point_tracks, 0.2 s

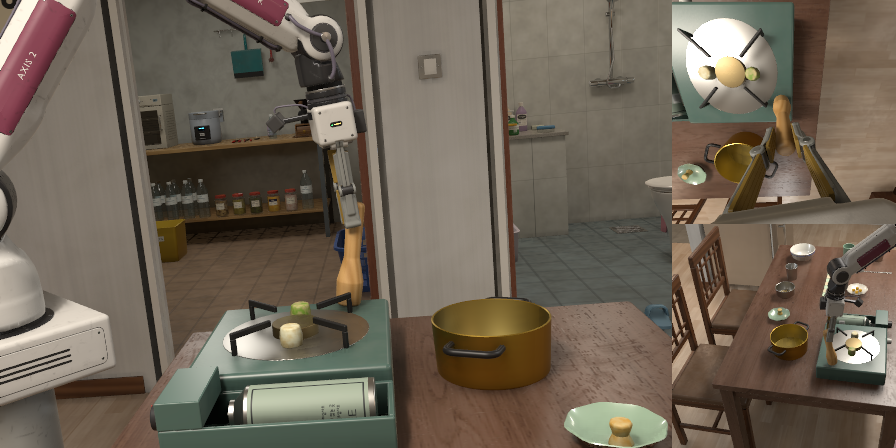R 22 -16 1200, 19 96 20, -15 -17 97, 27. Camera 1174, -9 -98 -19
0: (334.2, 139.9, 1.175)
1: (351.0, 215.5, 1.177)
2: (346.2, 210.8, 1.222)

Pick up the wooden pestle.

0: (329.5, 139.8, 1.174)
1: (349.0, 214.3, 1.181)
2: (344.2, 210.6, 1.218)
